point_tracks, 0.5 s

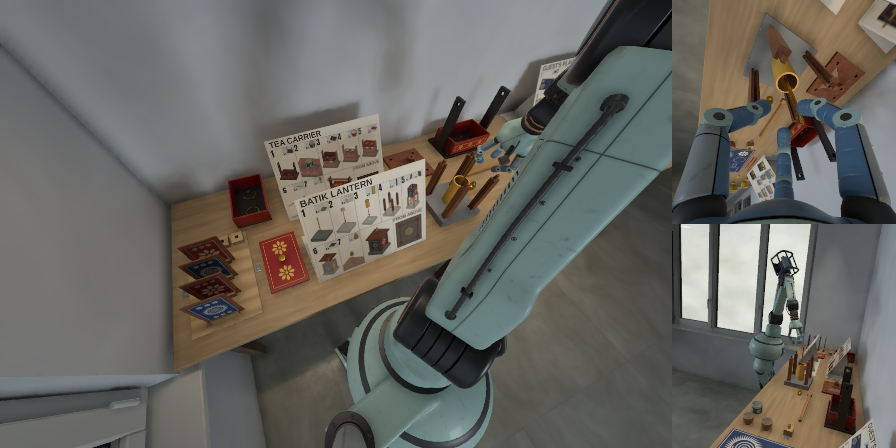R 448 -184 664, 0 27 96, -35 -90 26, 35, tips 0 -25 147, 22 13 147, -22 13 147. Base. Head -32 57. Camera 1550, 0 -54 -84
0: (522.3, 132.5, 0.549)
1: (495.0, 167.5, 0.657)
2: (485.0, 151.7, 0.671)
3: (0.000, -0.025, 0.147)
4: (0.022, 0.013, 0.147)
5: (-0.022, 0.013, 0.147)
base: (0.000, 0.000, 0.000)
head: (-0.559, 1.000)

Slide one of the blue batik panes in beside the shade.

0: (464.1, 126.1, 0.524)
1: (448.8, 163.6, 0.631)
2: (438.9, 147.5, 0.647)
3: (0.000, -0.026, 0.147)
4: (0.023, 0.012, 0.147)
5: (-0.023, 0.013, 0.147)
head: (-0.557, 0.999)
